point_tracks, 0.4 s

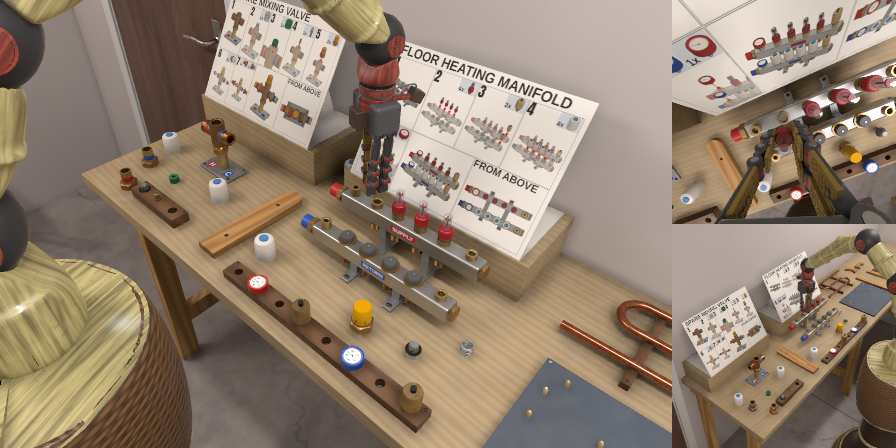R 72 -88 996, 0 76 65, 43 58 -69, 25. Base. Camera 760, 0 -76 -65
0: (374.3, 124.6, 0.919)
1: (366.1, 172.7, 1.012)
2: (377.0, 184.6, 0.981)
base: (0.000, 0.000, 0.000)

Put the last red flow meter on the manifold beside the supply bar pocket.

0: (380.8, 128.4, 0.932)
1: (375.1, 178.7, 1.016)
2: (380.0, 184.0, 1.003)
